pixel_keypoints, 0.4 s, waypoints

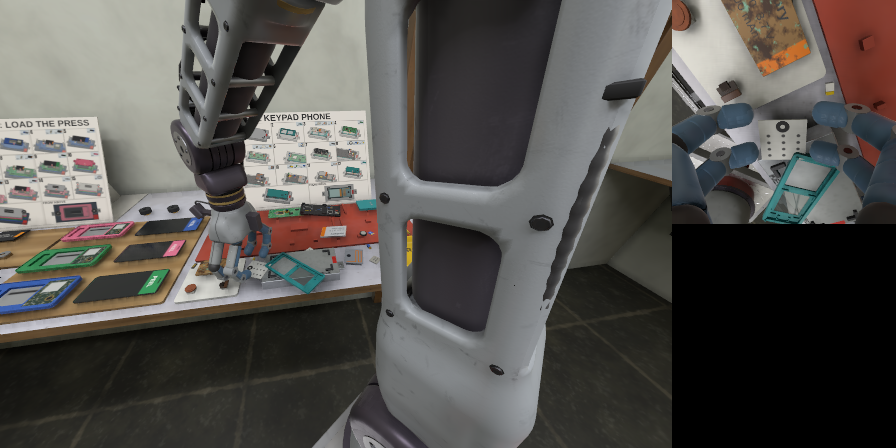R -185 88 476, 1 83 56, 26 -54 80, 44, tips 18 -30 131, 18 29 131, -18 29 131, -18 -30 130. Base. Head -41 34. Camera 368, 0 -83 -56

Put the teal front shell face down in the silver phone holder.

R398495512404580511420550510t500499500i500500500m500500500r500501500 B500500500
